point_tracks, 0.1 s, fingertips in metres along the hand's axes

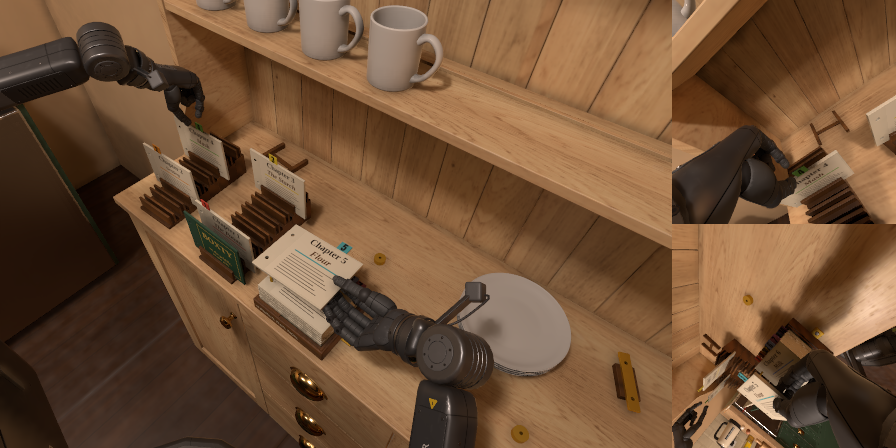R 7 98 672, -75 -56 36, 0 54 84, 1, tips 15 38 124, 21 54 125, 4 53 125, -12 51 122, -28 50 110. L -306 -230 900, 3 60 80, -59 66 -47, 5, tips 15 -33 124, 15 -62 126, 6 -43 74, -10 -41 66, -21 -39 60. Base. Camera 726, 3 -65 -76
0: (400.1, 334.0, 0.628)
1: (339.7, 281.7, 0.663)
2: (339.5, 287.1, 0.680)
3 thumb: (0.015, 0.038, 0.124)
4 index: (0.021, 0.054, 0.125)
5 middle: (0.004, 0.053, 0.125)
6 ring: (-0.012, 0.051, 0.122)
7 little: (-0.028, 0.050, 0.110)
10: (172.4, 64.6, 0.804)
11: (186.8, 118.3, 0.895)
12: (195.5, 112.1, 0.906)
13 thumb: (0.015, -0.033, 0.124)
14 index: (0.015, -0.062, 0.126)
15 middle: (0.006, -0.043, 0.074)
16 ring: (-0.010, -0.041, 0.066)
17 little: (-0.021, -0.039, 0.060)
base: (0.000, 0.000, 0.000)

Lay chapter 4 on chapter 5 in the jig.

0: (400.7, 334.1, 0.628)
1: (340.2, 281.9, 0.663)
2: (340.1, 287.2, 0.680)
3 thumb: (0.015, 0.052, 0.119)
4 index: (0.021, 0.046, 0.122)
5 middle: (0.004, 0.050, 0.124)
6 ring: (-0.012, 0.049, 0.121)
7 little: (-0.028, 0.051, 0.110)
10: (172.9, 64.7, 0.803)
11: (187.2, 118.6, 0.894)
12: (196.2, 112.1, 0.905)
13 thumb: (0.015, -0.032, 0.124)
16 ring: (-0.010, -0.041, 0.065)
